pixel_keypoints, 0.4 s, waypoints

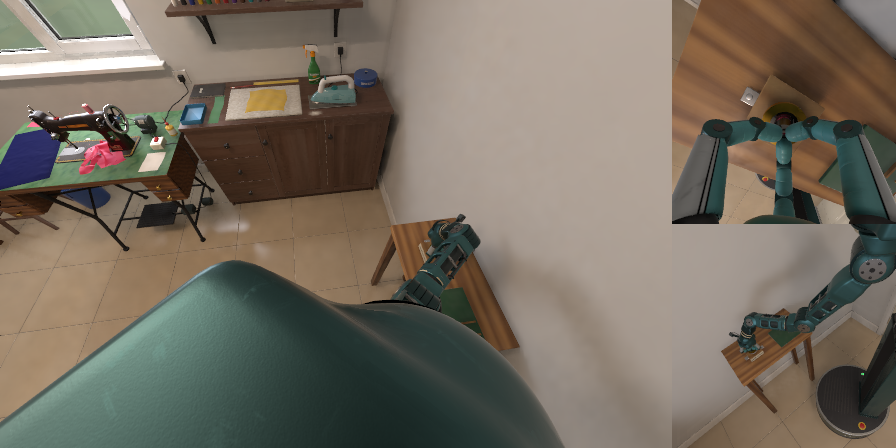R 390 95 864, 18 49 85, 17 84 -52, 6, tips 0 -11 136, 10 6 137, -10 6 137. Base. Camera 847, 0 -52 -85

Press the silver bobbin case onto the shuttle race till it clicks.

R606515504598534500600539507t500506496i491496492m509496493 B500500500
